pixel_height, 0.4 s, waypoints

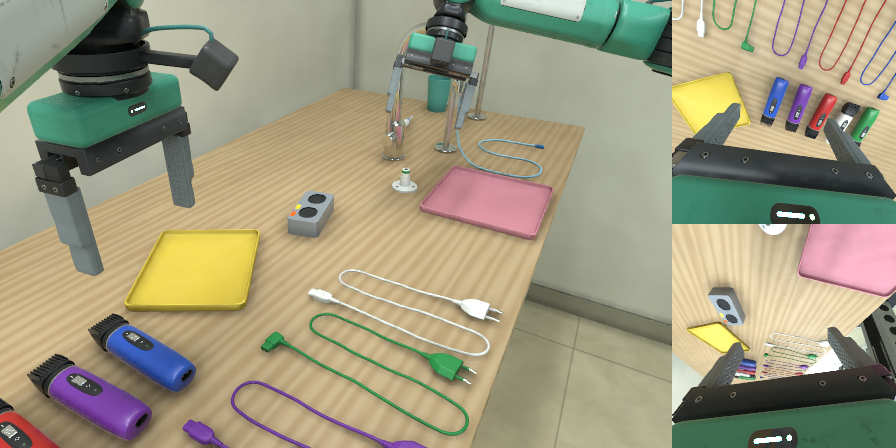R 154 255 795, -23 87 -43, 97 18 -16, 110. L -172 220 365, 0 100 0, -37 0 -93, 110. Camera 439, 1 51 86, 100 -1 0

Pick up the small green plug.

R371110214491510481500 L139221220500500500500
